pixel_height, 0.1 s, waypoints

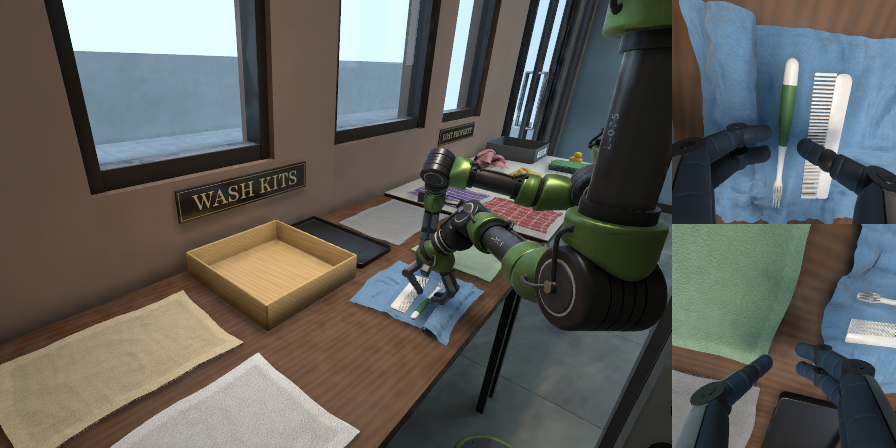R 289 464 977, 0 100 0, -33 0 -94, 24, tips 0 -21 145, 12 21 147, -12 20 146. L 243 525 758, -2 100 1, -82 -3 58, 24, tips 0 21 129, 12 -20 131, -12 -20 131. Base. Camera 546, 2 41 91, 100 -4 0

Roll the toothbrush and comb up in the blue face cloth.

R428235081500500500499t500499500i500500500m500500500 L425297021499500500501t500500500i500500500m500499500 B500501500
